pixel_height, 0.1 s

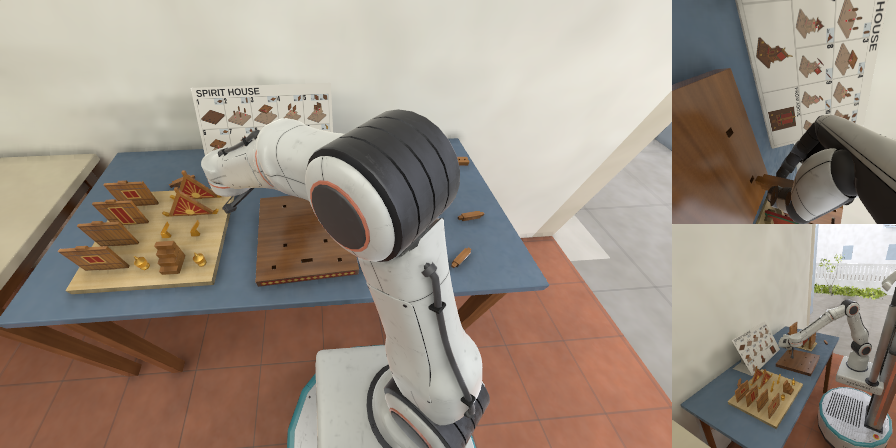R -58 546 577, 73 67 8, -12 1 99, 4, tips 24 48 177, 22 82 179, 10 64 89, -15 61 79, -31 59 72. Base. Head -4 51. Camera 615, 0 78 63, 100 0 0

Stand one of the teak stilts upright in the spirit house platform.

R315189063498500500496t501510497i502489496m500500500r500500500l501500500 B500500500
